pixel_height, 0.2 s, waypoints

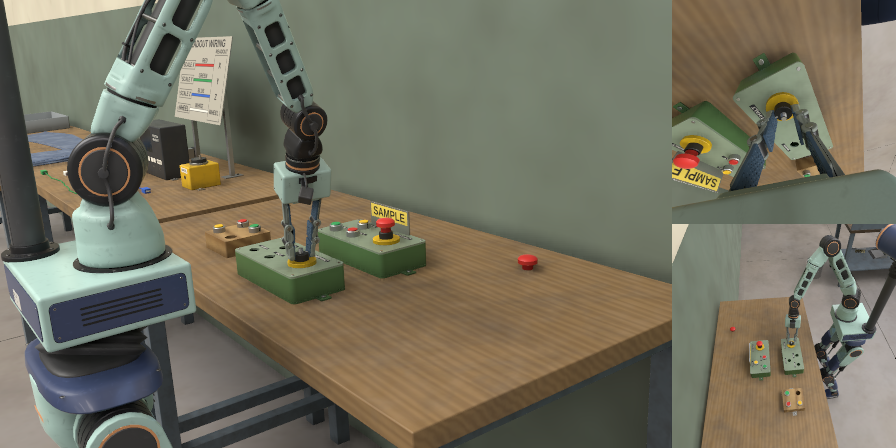R -98 430 1407, -11 95 30, -93 1 -37, 28. Base. Camera 522, -2 27 96, 100 7 0

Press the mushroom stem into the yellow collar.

R300245094500500500516 B500500500
